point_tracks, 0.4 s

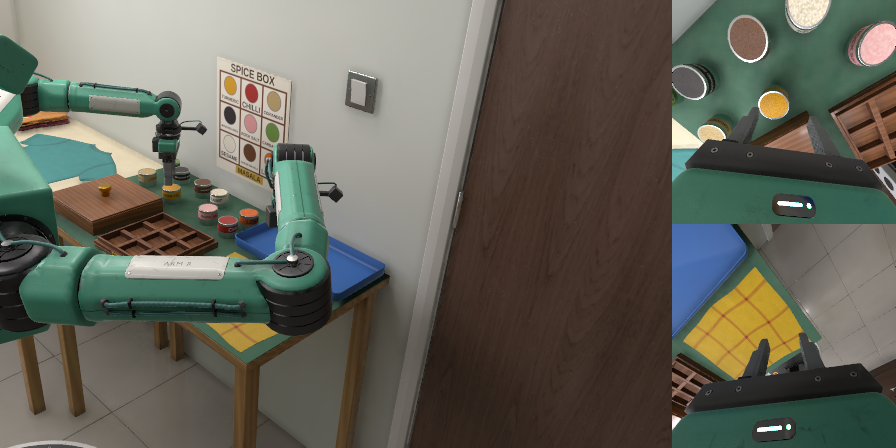R -103 66 1232, -10 88 46, 35 46 -82, 44. L -484 -141 1738, -10 88 46, 13 46 -88, 72. Camera 814, 10 -88 -46
0: (289.0, 202.8, 1.178)
1: (281.1, 247.4, 1.258)
2: (289.9, 262.9, 1.207)
10: (168.0, 135.6, 1.683)
11: (167.3, 181.1, 1.698)
12: (170.9, 168.7, 1.778)

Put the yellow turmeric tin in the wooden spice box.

0: (289.1, 202.8, 1.178)
1: (281.2, 247.4, 1.259)
2: (289.9, 262.9, 1.207)
10: (169.3, 140.0, 1.708)
11: (168.7, 184.8, 1.723)
12: (172.2, 172.4, 1.803)
